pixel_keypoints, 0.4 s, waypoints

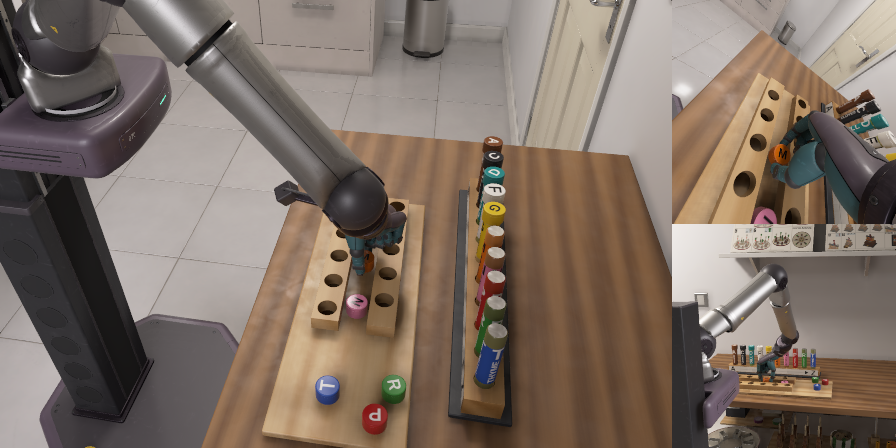R 45 52 925, 1 76 65, 33 -62 71, 16, tips 15 24 124, 15 66 126, 6 44 69, -10 40 61, -21 40 55. Base. Camera 685, -1 -76 -65

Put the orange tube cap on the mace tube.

R557410441548516452555504439t500504499i500496499m500500500r500500500l501500500 B500500500
